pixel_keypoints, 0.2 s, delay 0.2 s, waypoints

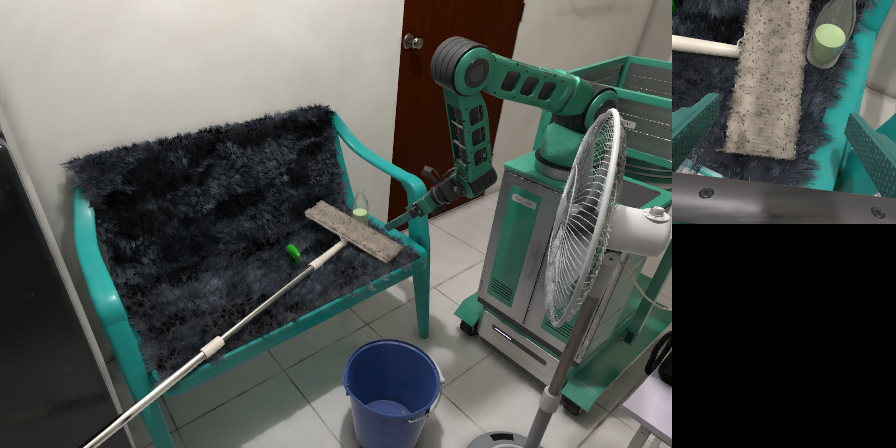R 212 -21 1461, -57 37 73, 60 -43 68, 128. Camera 1331, 0 -85 -53

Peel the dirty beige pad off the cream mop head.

R579501528542535527564505525
